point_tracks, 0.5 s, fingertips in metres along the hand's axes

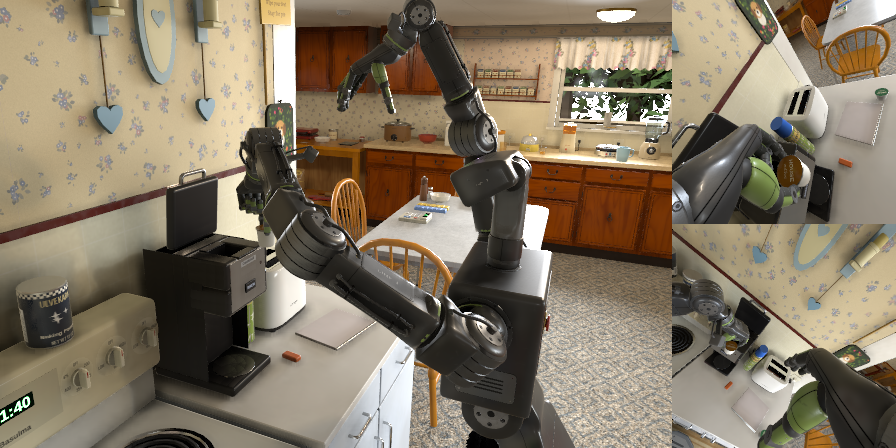R 66 -259 1159, -2 96 29, -91 -13 39, 96, tips 15 -12 123, 21 106 124, 4 106 125, -13 107 122, -28 104 102. L -161 3 1178, 0 96 27, 32 26 -91, 25, tips 15 -18 124, 15 -71 125, 6 -45 65, -10 -42 58, -22 -41 52. Camera 1654, 1 -96 -29
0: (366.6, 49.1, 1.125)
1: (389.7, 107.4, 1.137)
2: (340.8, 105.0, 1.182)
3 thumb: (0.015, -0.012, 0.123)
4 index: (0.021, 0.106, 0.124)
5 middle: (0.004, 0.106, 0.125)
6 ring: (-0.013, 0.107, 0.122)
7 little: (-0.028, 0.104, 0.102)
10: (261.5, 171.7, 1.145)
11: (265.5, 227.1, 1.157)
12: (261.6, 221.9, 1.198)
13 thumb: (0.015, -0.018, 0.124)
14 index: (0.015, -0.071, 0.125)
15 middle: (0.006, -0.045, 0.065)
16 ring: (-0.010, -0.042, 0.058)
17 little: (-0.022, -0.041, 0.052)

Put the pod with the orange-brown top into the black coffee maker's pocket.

0: (366.5, 49.3, 1.125)
1: (389.6, 107.5, 1.137)
2: (340.7, 105.2, 1.182)
10: (225.3, 172.4, 1.157)
11: (228.9, 226.3, 1.176)
12: (227.0, 222.9, 1.203)
13 thumb: (0.016, -0.027, 0.123)
14 index: (0.016, -0.063, 0.124)
17 little: (-0.021, -0.040, 0.053)
